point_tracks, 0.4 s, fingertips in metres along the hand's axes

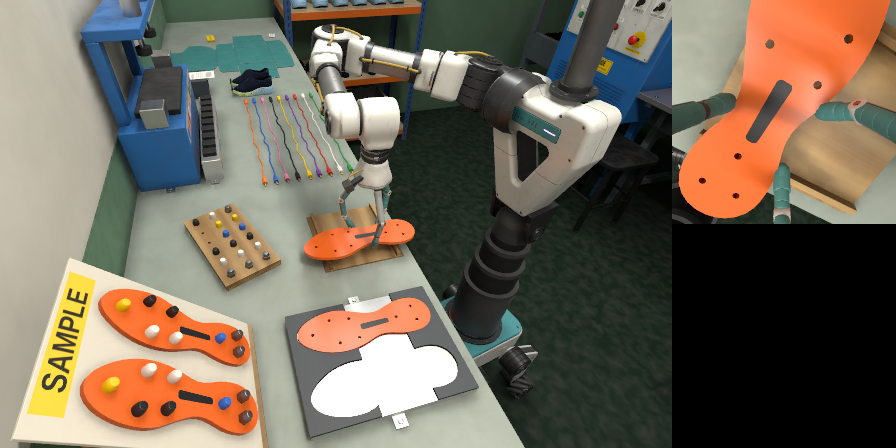R 77 10 932, -2 74 67, -28 -65 71, 71, tips 0 -51 201, 31 19 200, -35 18 202. Base. Camera 1529, 2 -74 -67
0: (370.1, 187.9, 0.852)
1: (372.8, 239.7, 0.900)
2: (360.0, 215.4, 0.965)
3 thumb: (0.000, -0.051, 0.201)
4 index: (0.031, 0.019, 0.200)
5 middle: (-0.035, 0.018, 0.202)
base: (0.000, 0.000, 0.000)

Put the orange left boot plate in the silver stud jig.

0: (378.1, 207.9, 0.774)
1: (379.3, 260.9, 0.828)
2: (367.2, 237.3, 0.882)
3 thumb: (0.000, -0.043, 0.200)
4 index: (0.032, 0.014, 0.200)
5 middle: (-0.036, 0.014, 0.202)
